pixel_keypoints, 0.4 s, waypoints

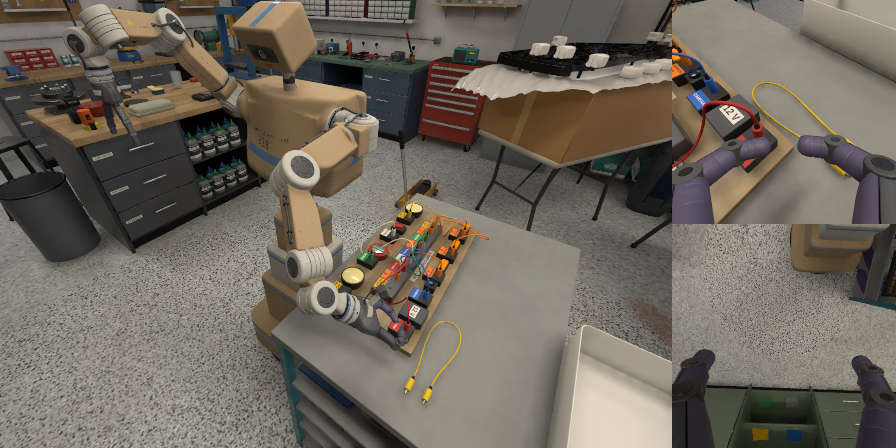R -625 -263 885, -2 81 59, 80 37 -48, 126, tips 0 -74 146, 0 74 147. L 152 242 700, 81 40 44, 18 54 -82, 22, tips 0 20 130, 0 -19 131. Base. Camera 1551, 0 -80 -60

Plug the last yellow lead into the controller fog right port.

R271301500278358500300375500i500500500 L550617450581678442569658459t500501499i500499500 B500500500
